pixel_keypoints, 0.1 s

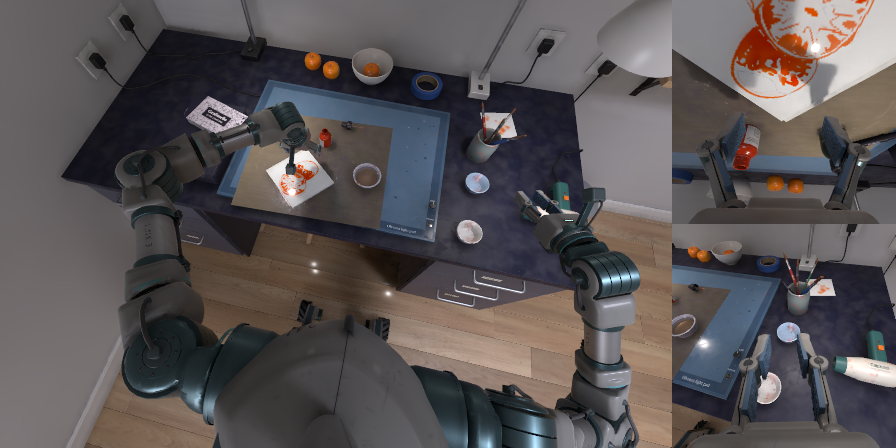R 435 -56 642, -4 -64 76, 100 -4 2, 30. L -104 -228 901, 6 8 99, -99 -16 7, 84. Base. Head 12 67. Camera 1543, 0 -38 -92

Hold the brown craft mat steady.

R730517484682466491704464492 L460369510451387508483394508 B500500500
